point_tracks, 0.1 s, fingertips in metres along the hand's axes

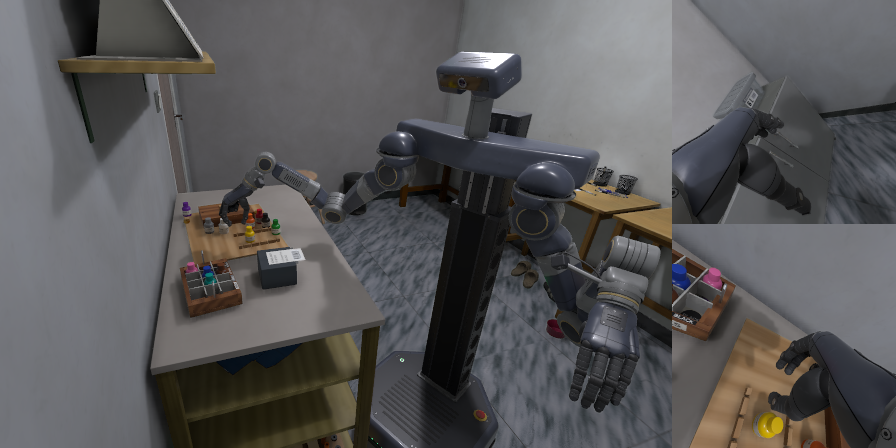R -354 -9 1292, -4 90 43, -97 7 -23, 32, tips 15 23 124, 23 70 125, 6 71 125, -10 40 66, -22 39 59. L 428 270 636, -15 95 28, 57 -15 81, 96, tips 15 12 123, 21 -106 124, 4 -106 125, -13 -107 122, -28 -104 102. Base. Camera 680, 3 -90 -44
0: (232.5, 188.7, 1.240)
1: (242.9, 219.9, 1.298)
2: (227.8, 221.0, 1.286)
3 thumb: (0.015, 0.023, 0.124)
4 index: (0.023, 0.070, 0.125)
5 middle: (0.006, 0.071, 0.125)
6 ring: (-0.010, 0.040, 0.066)
7 little: (-0.022, 0.039, 0.059)
10: (603.7, 317.2, 0.602)
11: (580.3, 362.2, 0.682)
12: (578.2, 394.8, 0.589)
13 thumb: (0.015, 0.012, 0.123)
14 index: (0.021, -0.106, 0.124)
15 middle: (0.004, -0.106, 0.125)
16 ring: (-0.013, -0.107, 0.122)
17 little: (-0.028, -0.104, 0.102)
base: (0.000, 0.000, 0.000)

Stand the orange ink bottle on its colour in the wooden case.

0: (237.9, 182.8, 1.296)
1: (247.8, 212.6, 1.357)
2: (233.3, 214.2, 1.340)
4 index: (0.023, 0.071, 0.125)
7 little: (-0.021, 0.039, 0.059)
10: (603.8, 317.4, 0.602)
11: (580.4, 362.3, 0.682)
12: (578.3, 395.0, 0.589)
